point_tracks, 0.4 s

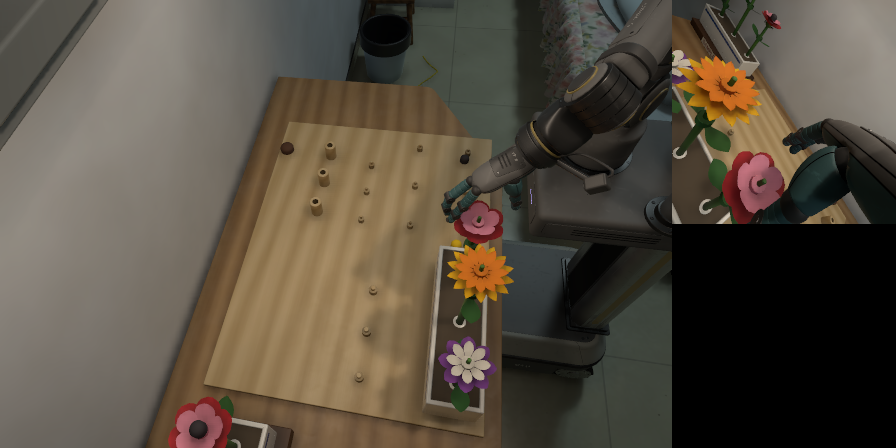R 219 -22 705, 6 53 85, -99 13 -1, 81, tips 13 -10 103, 20 89 104, 6 89 105. Base. Camera 878, -7 -53 -85
0: (500.8, 155.9, 0.603)
1: (515.2, 203.7, 0.705)
2: (448.6, 212.7, 0.704)
3: (0.013, -0.010, 0.103)
4: (0.020, 0.089, 0.104)
5: (0.006, 0.089, 0.105)
base: (0.000, 0.000, 0.000)

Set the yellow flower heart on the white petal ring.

0: (505.2, 122.3, 0.582)
1: (509.9, 177.9, 0.684)
2: (460.3, 184.3, 0.683)
3: (0.013, 0.010, 0.104)
4: (0.020, 0.072, 0.105)
5: (0.006, 0.071, 0.105)
